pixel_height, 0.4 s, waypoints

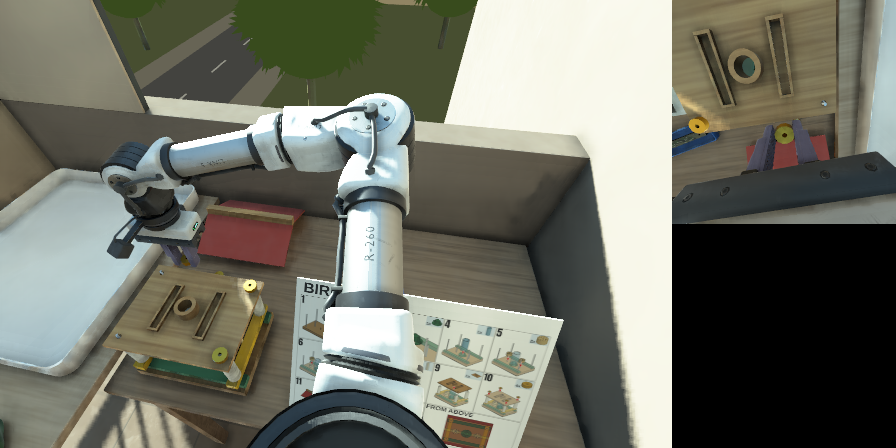R -303 507 378, 0 100 1, -99 -1 12, 25. Base. Camera 711, 0 73 68, 100 0 0

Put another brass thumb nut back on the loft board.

R149288204499411500492 B500500500
